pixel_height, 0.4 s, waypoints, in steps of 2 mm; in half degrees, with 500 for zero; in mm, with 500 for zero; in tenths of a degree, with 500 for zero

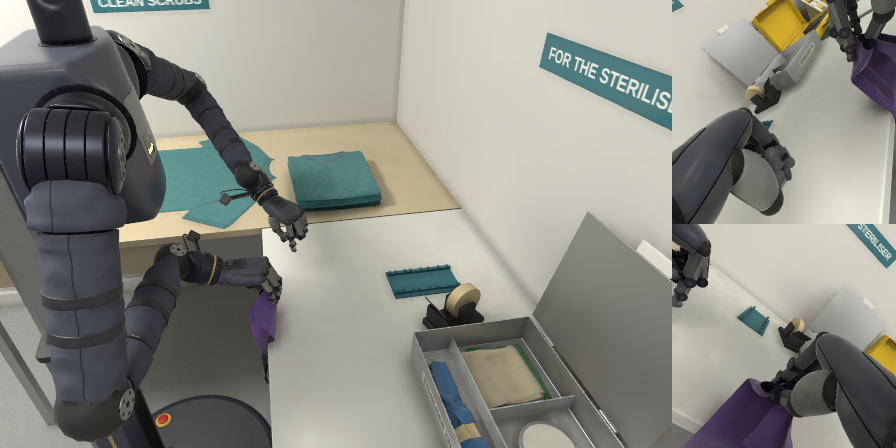R -146 664 725, 44 89 9, 88 -45 18, 0, tips 15 37 125, 21 49 125, 4 48 126, -13 47 122, -28 49 109. L -117 684 914, 26 94 -22, -71 34 61, 0, tips 21 -45 81, 17 -48 124, 6 -44 74, -10 -40 67, -22 -39 60. Base. Camera 1611, -1 56 83, 100 1 0

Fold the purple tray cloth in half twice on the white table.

R280288475497498512501t501513496i499493498m500496498r500501500l500500500 L293245463t500500500i500500500m500500501r500500500l500500500 B500500500
